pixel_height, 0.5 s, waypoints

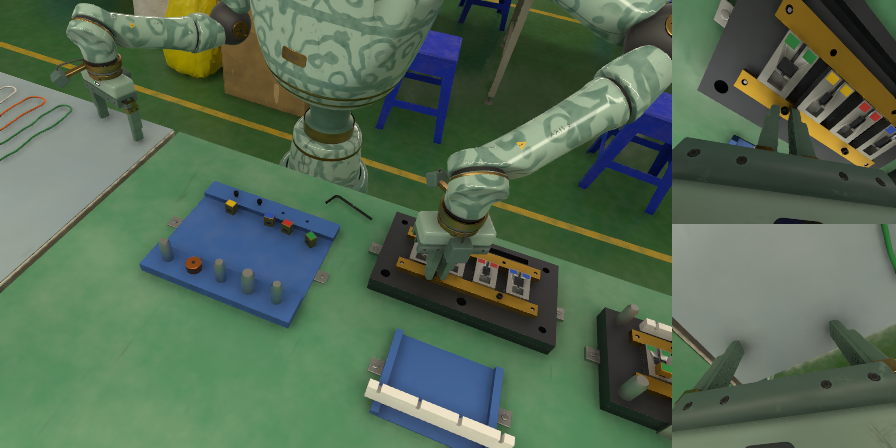R -411 630 851, 0 100 0, -80 0 60, 110. L 232 590 465, 0 100 0, 100 0 6, 13. Base. Camera 644, 8 73 68, 99 -11 0

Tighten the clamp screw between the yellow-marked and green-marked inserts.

R119122014 L436270054500522500487 B500500500
